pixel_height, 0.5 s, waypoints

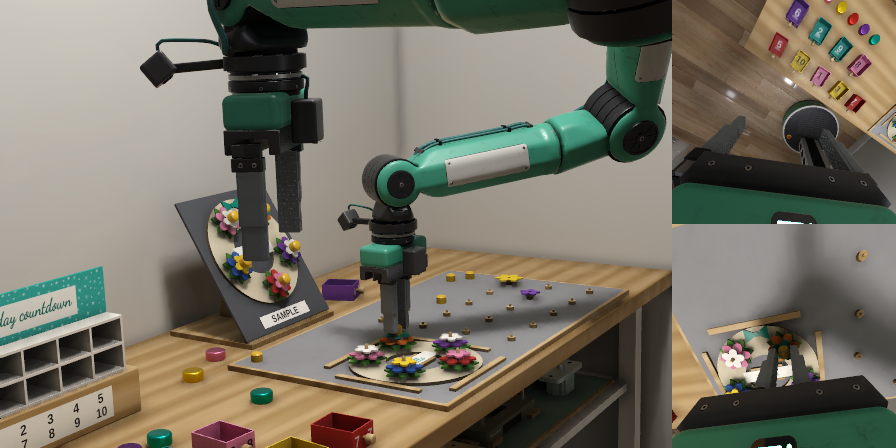R 71 430 1518, 0 100 0, 58 0 81, 19. L -60 173 911, 0 100 0, 19 0 98, 110. Base. Camera 483, -1 18 98, 100 4 0

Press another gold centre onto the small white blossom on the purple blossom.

R395314063500501501504 L273230310 B500500500
